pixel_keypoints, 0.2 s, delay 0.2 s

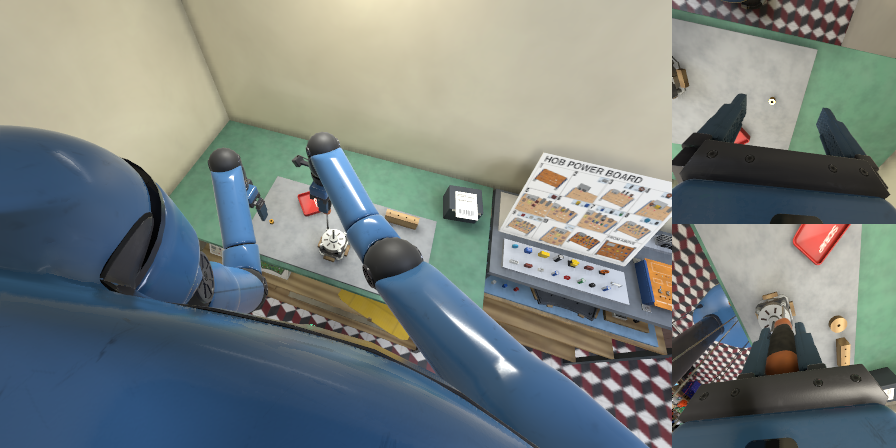R -29 -60 827, 0 50 87, 40 -79 46, 30. L -277 -41 884, 0 50 87, -94 -29 16, 94. Base. Head 25 60. Camera 912, 0 -50 -87

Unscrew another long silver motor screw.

R487432503490478504489461501 L402445501 B500500500 E499500
